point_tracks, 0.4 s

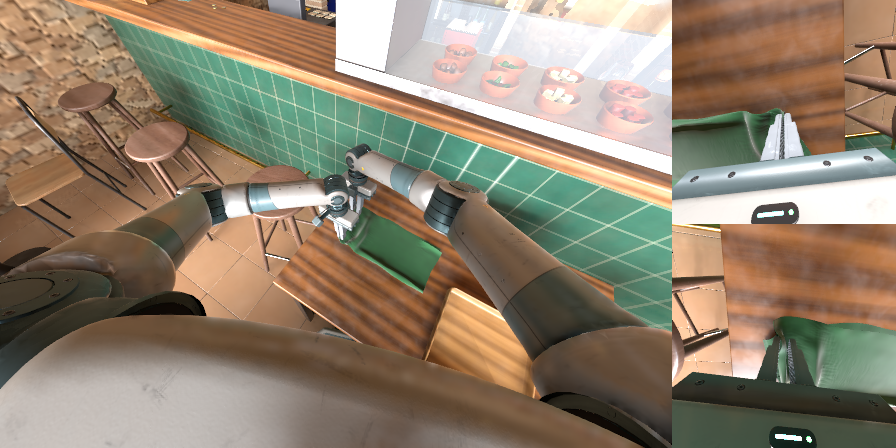R 81 -52 910, 3 60 80, 82 45 -37, 16. L 22 42 850, 9 53 84, -81 -45 37, 3. Base. Camera 1543, 0 -53 -85
0: (356.3, 188.7, 0.815)
1: (351.2, 208.2, 0.917)
2: (358.7, 212.0, 0.903)
10: (338.3, 216.5, 0.749)
11: (338.3, 232.6, 0.855)
12: (343.3, 235.5, 0.846)
base: (0.000, 0.000, 0.000)

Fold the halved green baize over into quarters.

0: (351.2, 184.2, 0.813)
1: (342.8, 202.2, 0.923)
2: (358.0, 209.8, 0.896)
10: (338.1, 216.9, 0.752)
11: (337.9, 232.7, 0.858)
12: (343.3, 235.8, 0.848)
